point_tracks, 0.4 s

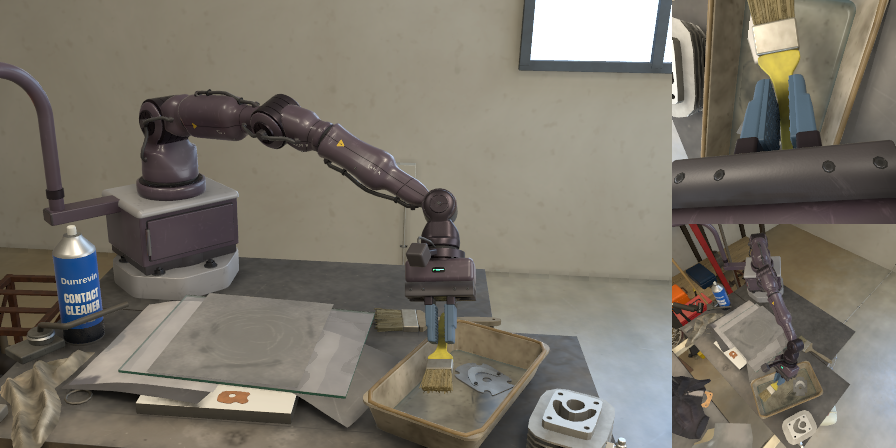R 147 154 1071, -2 97 -25, -97 4 24, 12. Camera 616, 0 -94 -34
0: (439.5, 249.3, 1.100)
1: (452.0, 333.4, 1.067)
2: (428.9, 333.5, 1.075)

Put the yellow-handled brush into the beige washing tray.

0: (439.2, 256.2, 1.107)
1: (447.7, 339.9, 1.074)
2: (433.4, 340.0, 1.079)
